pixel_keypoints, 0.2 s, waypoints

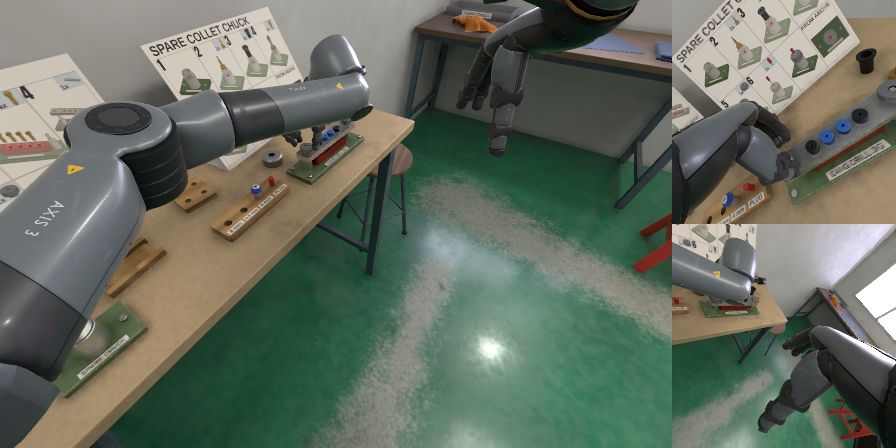R 189 -134 377, 0 69 73, 6 -72 69, 96, tips 17 -13 122, 29 106 123, 6 107 125, -18 107 121. L -74 -196 698, 1 68 73, 82 41 -40, 34, tips 22 -20 124, 26 -71 124, 6 -71 124, -13 -40 67. Base. Camera 452, 0 -69 -73

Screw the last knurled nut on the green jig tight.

R687173498657380499633315499 L456309468470391473454382470t495498500i500500500m500500500r500500500 B500500500
